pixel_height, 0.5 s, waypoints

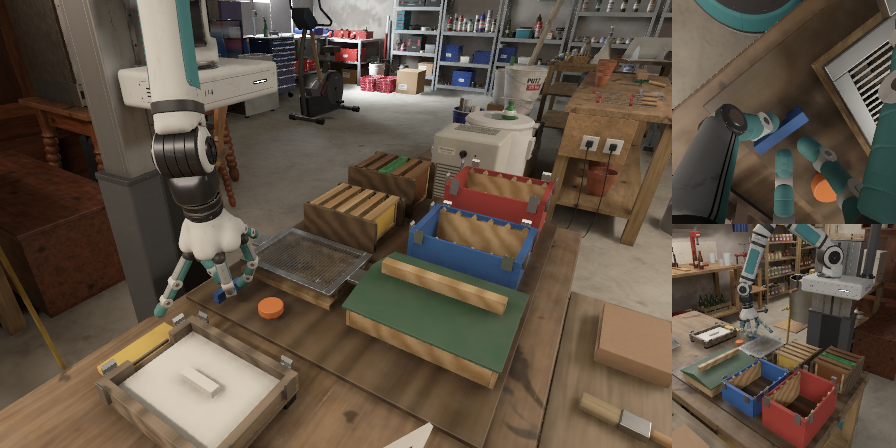R -187 427 587, 9 98 15, 84 0 -54, 27, tips 0 -21 146, 113 -36 129, 13 17 147, -13 18 147, -113 -37 129. Base. Camera 467, 0 47 88, 100 -1 0

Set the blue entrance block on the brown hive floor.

R227285030500500501498t500500501i500500500m498498500r501498500l500500499 B500500500
